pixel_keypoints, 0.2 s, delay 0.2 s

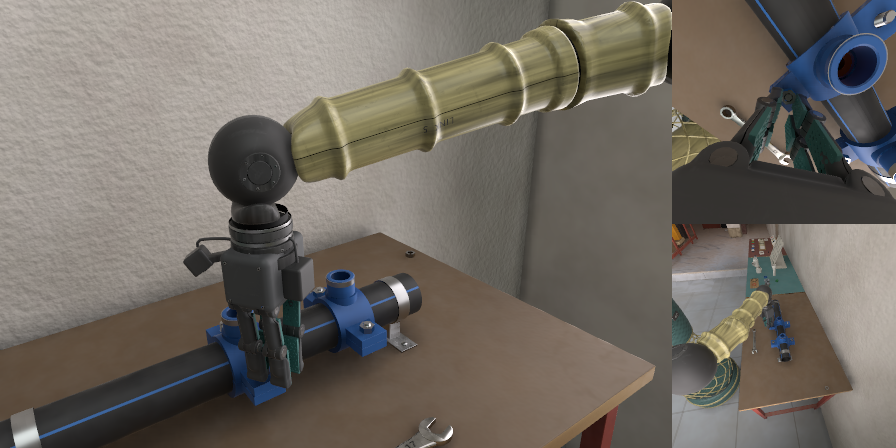R -69 154 581, 4 93 38, 40 -36 84, 16. Camera 453, -4 -93 -37

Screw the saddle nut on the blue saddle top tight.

R417567483415717502440707466
